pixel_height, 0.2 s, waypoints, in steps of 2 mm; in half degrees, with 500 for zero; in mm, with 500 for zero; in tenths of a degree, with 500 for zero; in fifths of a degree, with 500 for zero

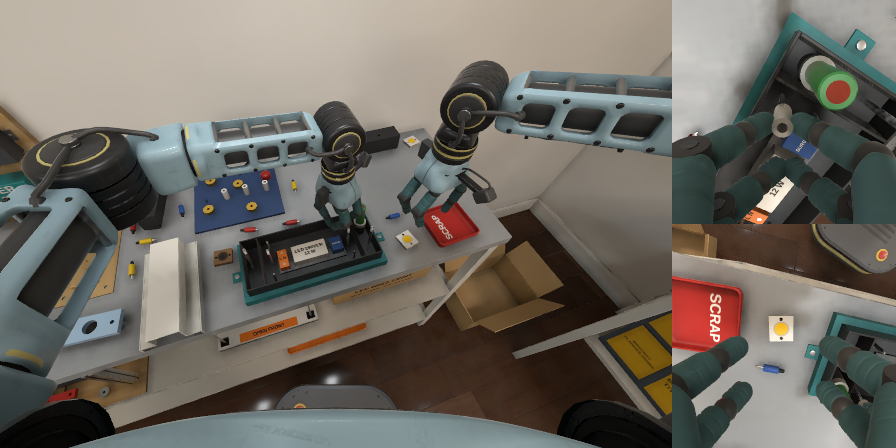R 173 415 327, 0 100 0, -85 0 -52, 47, tips 19 -32 131, 19 32 131, -19 32 131, -19 -32 131. L 4 484 351, 0 100 0, 74 0 -67, 8, tips 18 11 130, 19 -13 131, -19 -4 130, -19 7 130. Base. Head 0 55. Camera 1366, 0 82 57, 100 0 0

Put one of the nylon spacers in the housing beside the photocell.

R425207476500500500501t500499500i500500500m500500500r500500500 L336217441500500500492t500494498i500511496m500512494r500489495 B500500500
